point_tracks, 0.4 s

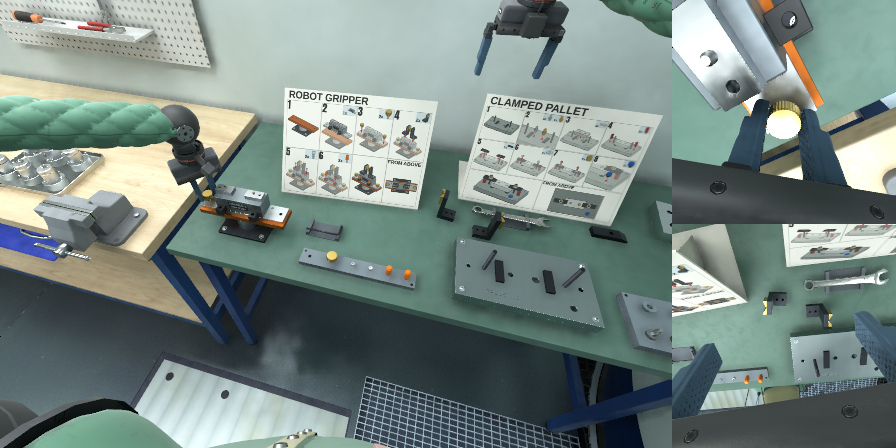R 368 -329 673, 0 65 76, 99 11 -10, 110. L -348 -82 853, 0 65 76, -85 40 -34, 26. Base. Head 8 49. Camera 1553, 0 -64 -77
0: (533.9, 2.8, 0.581)
1: (475.6, 67.1, 0.679)
2: (539.0, 71.0, 0.667)
10: (191.0, 157.0, 0.762)
11: (198.1, 195.9, 0.845)
12: (214.7, 189.7, 0.861)
base: (0.000, 0.000, 0.000)
head: (0.148, 0.861)

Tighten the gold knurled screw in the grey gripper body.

0: (533.6, 4.5, 0.583)
1: (475.3, 68.3, 0.681)
2: (538.5, 72.3, 0.668)
10: (190.8, 156.9, 0.762)
11: (202.9, 191.9, 0.855)
12: (209.4, 193.4, 0.851)
head: (0.148, 0.860)
